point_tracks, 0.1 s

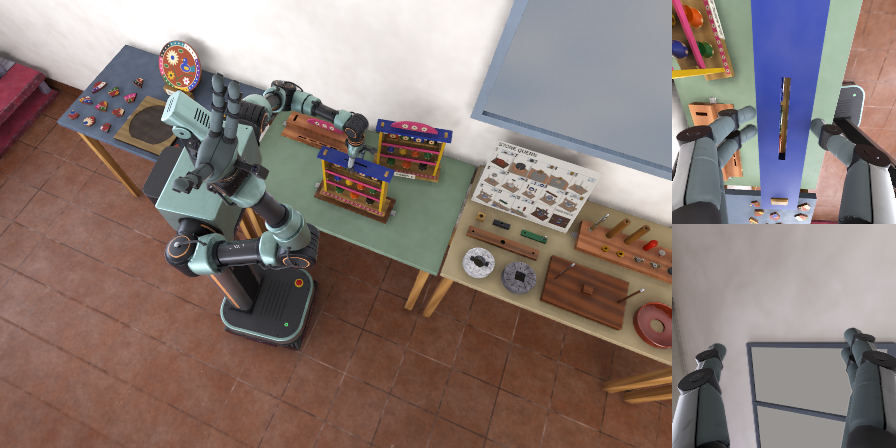R -175 -118 582, 12 -9 -99, 37 -92 13, 126, tips 0 -75 146, 12 74 147, -12 74 147. L 80 -250 1782, 3 43 90, -40 83 -38, 59, tips 0 38 145, 12 -38 146, -12 -38 146. Base. Camera 2553, -3 -44 -90
0: (217.0, 156.1, 0.700)
1: (180.2, 183.8, 0.572)
2: (225.7, 85.7, 0.591)
3: (0.000, -0.075, 0.146)
4: (0.012, 0.074, 0.147)
5: (-0.012, 0.074, 0.147)
10: (354.8, 144.2, 1.673)
11: (350.8, 169.2, 1.767)
12: (358.3, 154.0, 1.796)
13: (0.000, 0.038, 0.145)
14: (0.012, -0.038, 0.146)
15: (-0.012, -0.038, 0.146)
base: (0.000, 0.000, 0.000)

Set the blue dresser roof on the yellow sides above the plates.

0: (217.2, 156.1, 0.701)
1: (180.4, 183.8, 0.572)
2: (225.9, 85.7, 0.591)
10: (355.0, 142.0, 1.663)
11: (350.5, 168.0, 1.755)
12: (358.8, 151.4, 1.788)
13: (0.000, 0.042, 0.145)
14: (0.012, -0.041, 0.146)
15: (-0.012, -0.041, 0.146)
